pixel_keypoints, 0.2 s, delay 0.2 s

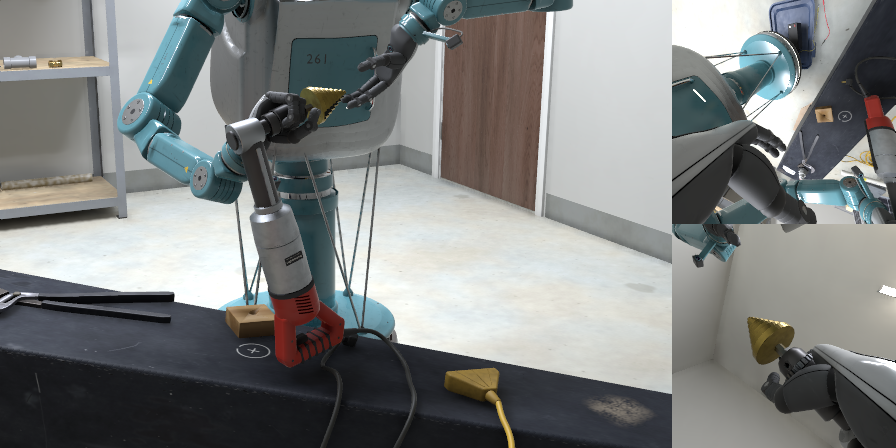R -40 -170 1482, 76 3 -65, 2 -100 -2, 0, tips 40 54 107, 20 34 79, 6 36 77. L 40 -256 1746, -74 45 -49, 22 -53 -82, 84, tips 15 3 125, 21 -96 126, 4 -97 125. Camera 1101, 0 -96 -27

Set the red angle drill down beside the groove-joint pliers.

R419326497473336497473317497t494517492i501508473m503505473 L566254501527263502514315499t500500500i500500500m500500500
